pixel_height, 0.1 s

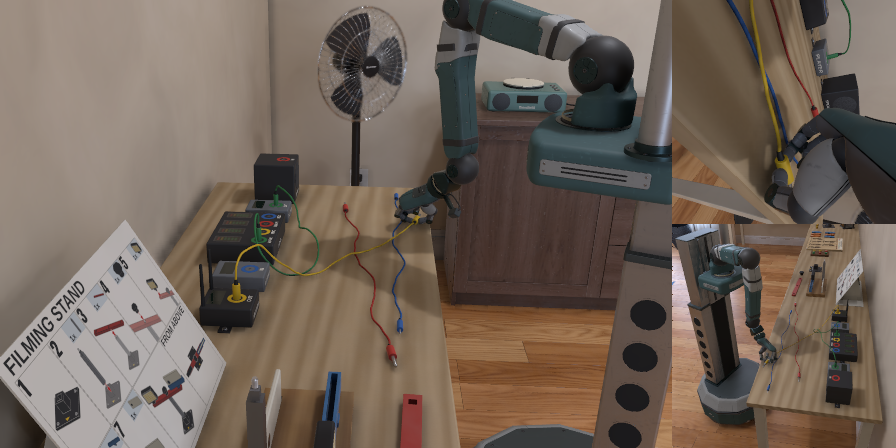R 209 697 1726, 13 85 51, -97 0 23, 3, tips 18 33 106, 19 59 107, 7 44 65. Base. Camera 698, 0 38 93, 100 -1 0

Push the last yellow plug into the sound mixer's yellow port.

R414214023500501502497t500505497i500495498m500501499 B500500500
